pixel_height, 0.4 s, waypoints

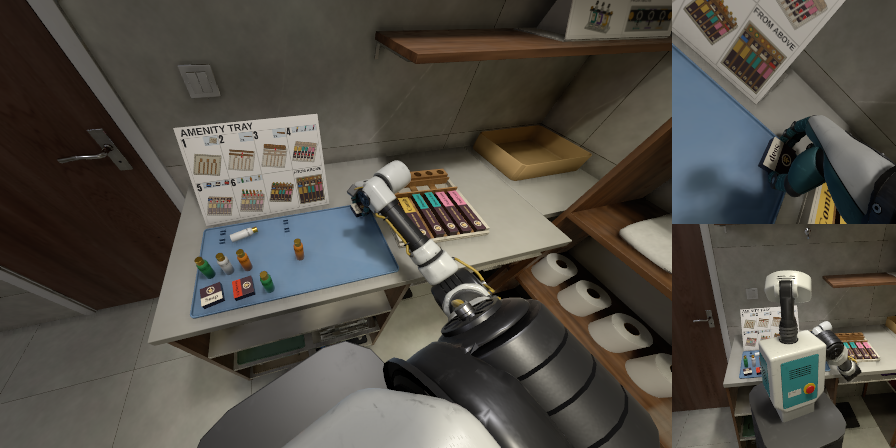R 97 546 551, 0 100 0, -38 0 92, 47, tips 16 19 125, 22 81 126, 5 83 126, -10 40 66, -21 39 60. Base. Head -32 47. Camera 579, 2 76 65, 100 -2 0

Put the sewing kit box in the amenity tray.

R365189103500469500503t499496499i499497501m500499499r500500498l500500500 B500500500
